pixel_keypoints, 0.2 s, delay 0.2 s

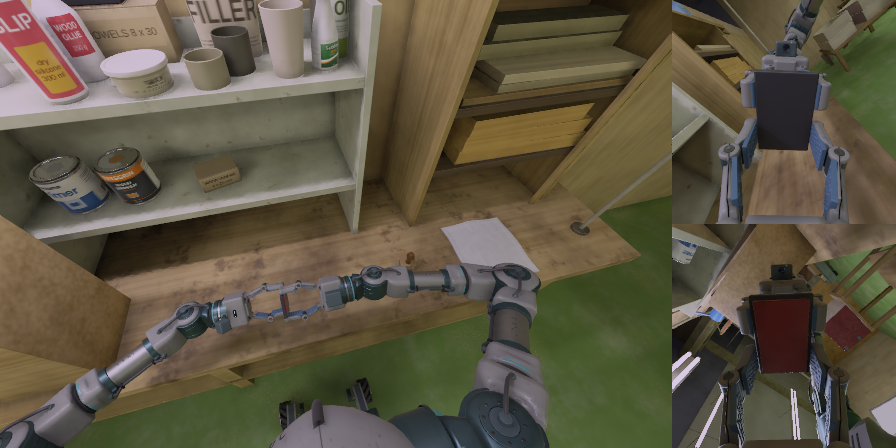R -116 189 619, -97 20 -15, 18 98 11, 54. L -137 189 657, 97 -20 14, 18 98 12, 54. Base. Head -14 51. Camera 779, 0 -62 -78

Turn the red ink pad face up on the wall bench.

R499599500447597500453635499 L397627499449637503441582498 B500500500
